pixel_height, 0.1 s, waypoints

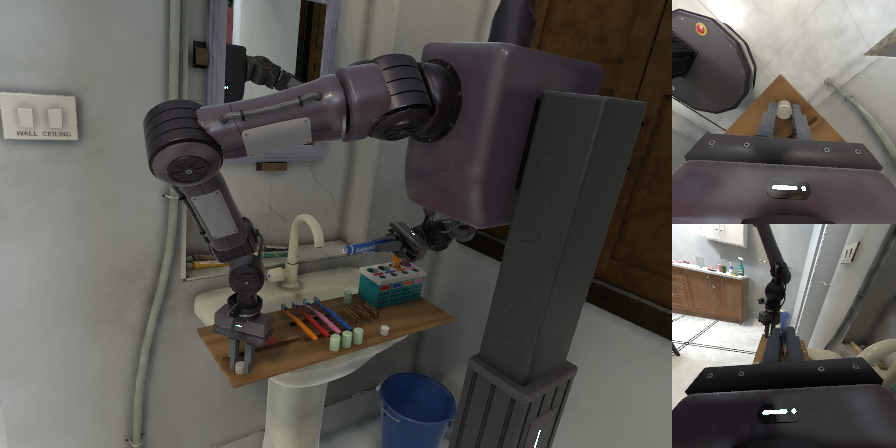R 147 387 1037, -83 0 -56, -54 -27 80, 8. L -132 597 805, -1 100 0, -96 0 27, 21. Base. Camera 623, 4 31 95, 99 -11 0

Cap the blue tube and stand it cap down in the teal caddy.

R377244236500500500498 L242353050501500498479 B500500500
